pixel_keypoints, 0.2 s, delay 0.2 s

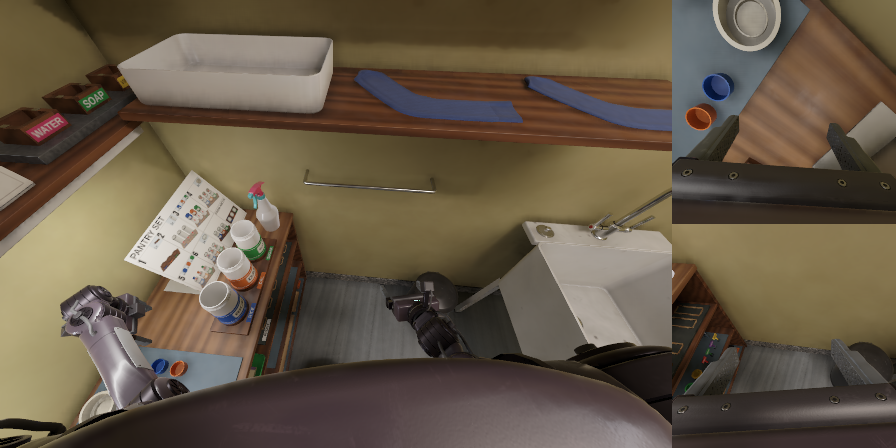R 200 195 685, -9 -25 96, 99 -10 7, 104. L -594 315 701, 0 61 80, -44 -71 54, 99. Base. Head -7 53. Camera 1650, 0 -61 -80

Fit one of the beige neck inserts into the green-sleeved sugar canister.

R581630501544597501583590501 L267655482300641486297699483 B500500500
